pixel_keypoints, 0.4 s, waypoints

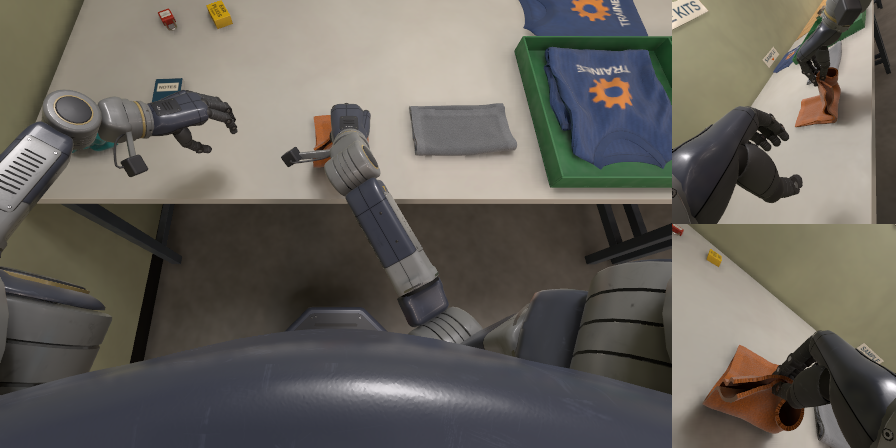R 11 -195 725, 0 2 100, 0 -100 2, 0, tips 14 37 125, 22 50 126, 4 51 126, -12 47 122, -28 49 109. L -237 -174 664, 25 18 95, -77 63 9, 50, tips 15 -15 124, 21 -79 125, 4 -80 125, -13 -79 122, -28 -82 109. Base. Head 0 69. Camera 720, 0 -36 -93

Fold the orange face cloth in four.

R505330493504369493504356494t504533485i497482491m501490495r500500500l500500500 L340324500368389500396352499t500500500i500500500m500500500r500500500l500500500
